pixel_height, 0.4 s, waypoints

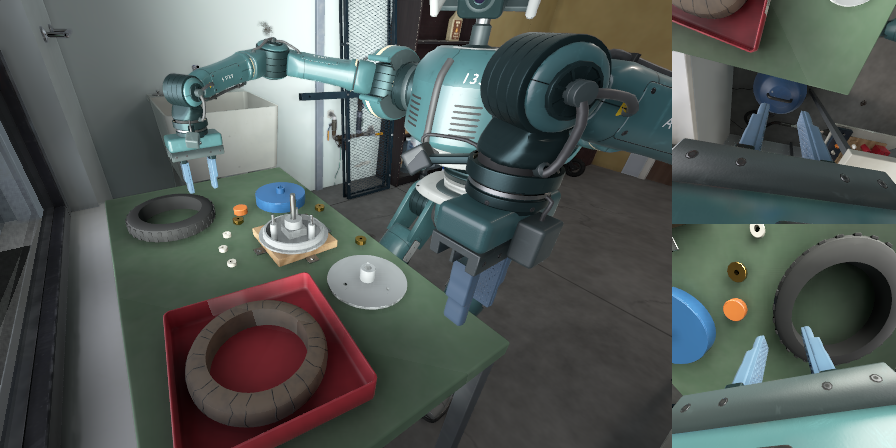R -304 332 715, 0 100 1, -82 1 -57, 43. L 147 239 250, 1 100 0, 82 -1 57, 36. Base. Camera 412, 2 52 86, 100 -3 0

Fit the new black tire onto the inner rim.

R206203028 L470300173 B500500500
